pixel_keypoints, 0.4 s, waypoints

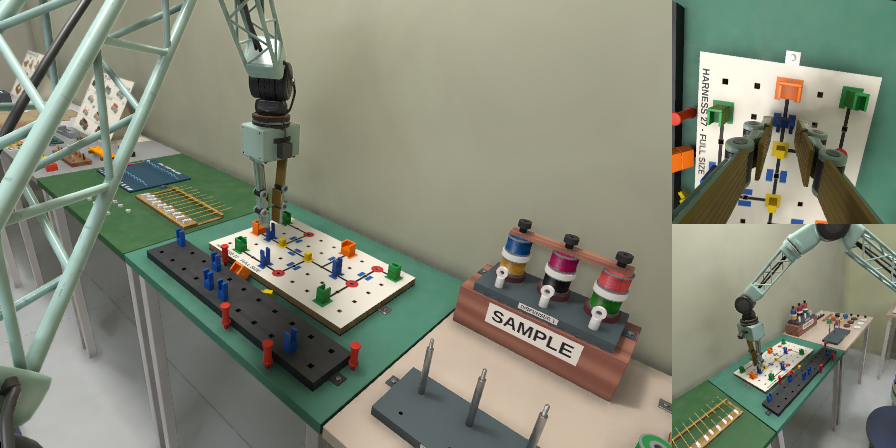R -171 -22 1092, -7 90 43, 67 -28 69, 30. Base. Camera 530, 7 -90 -43

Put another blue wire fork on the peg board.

R370416452365488453382480455 B500500500
